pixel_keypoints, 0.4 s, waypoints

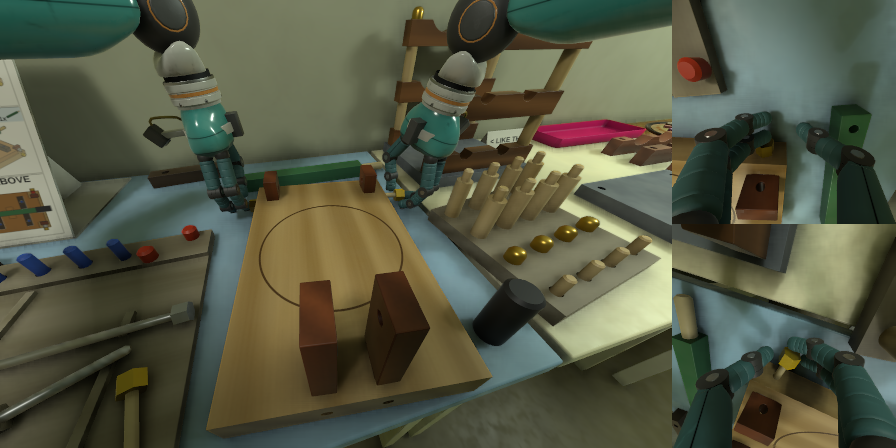R 116 -61 412, -18 66 72, 53 69 -49, 22, tips 0 -20 145, 12 12 144, -12 25 147. L -168 -48 393, 8 76 65, -15 -63 76, 27, tips 0 22 145, 12 -21 146, -12 -22 146. Base. Head 0 40. Camera 244, 0 -77 -64

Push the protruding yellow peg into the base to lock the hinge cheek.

R600352506558437508577460501t500498500i500511502m500496500 L373351500406447505401470495t500500500i500500500m500500500 B500500500 E500500
